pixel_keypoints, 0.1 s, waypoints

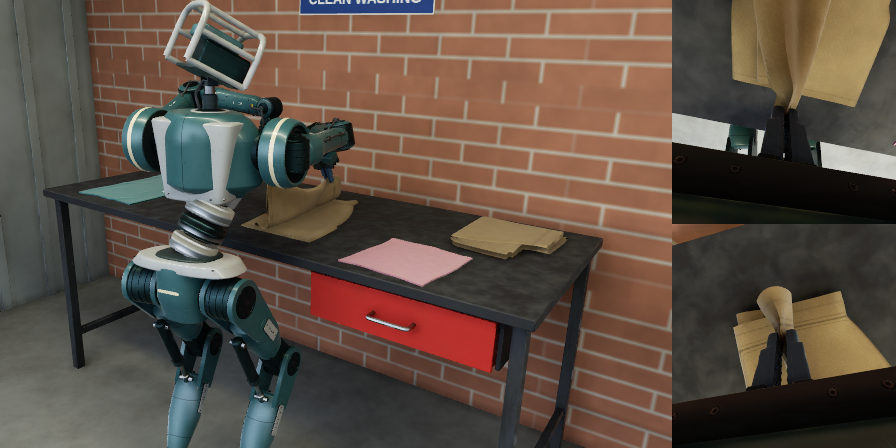R -26 -169 2218, 25 72 65, 83 18 -52, 7. L -205 -154 1865, -2 96 29, 84 18 -52, 4. Base. Camera 1377, 3 -96 -29

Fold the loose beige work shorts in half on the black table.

R479384502485421500489423503 L422347509424404510421403508 B500500500
